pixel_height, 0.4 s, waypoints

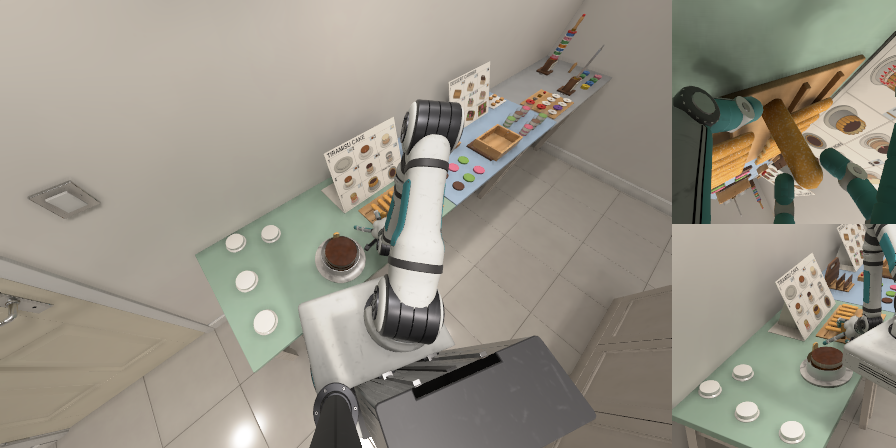R 205 831 542, 11 62 78, 11 -79 61, 64, tips 0 -40 147, 112 -36 129, 23 32 147, -23 32 147, -112 -37 130. Base. Camera 888, 0 84 54, 100 0 0

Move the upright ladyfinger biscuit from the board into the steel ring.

R382217076455501510502t500499500i500500500m501501500r499501500l499500500 B500500500
